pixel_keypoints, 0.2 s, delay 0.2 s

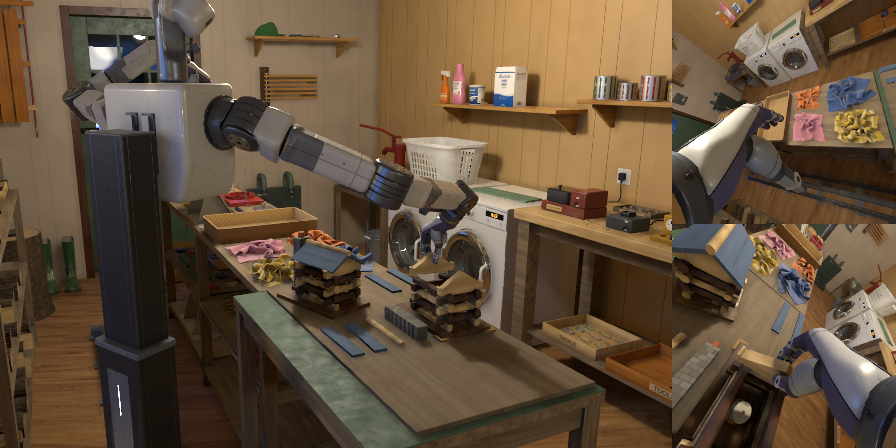R 278 98 1751, 1 97 23, -41 -21 89, 13, tips 15 32 124, 24 61 125, 7 60 126, -10 42 56, -22 42 51. L -452 -405 2028, 0 97 23, -58 19 -79, 96, tips 15 12 123, 21 -106 124, 4 -106 125, -13 -107 122, -28 -104 102. Base. Camera 685, 0 -97 -23

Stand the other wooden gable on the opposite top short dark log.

R596491500597552503594550496t501513496i498494499m499494497r500500500l500500500 L363263500 B500500500
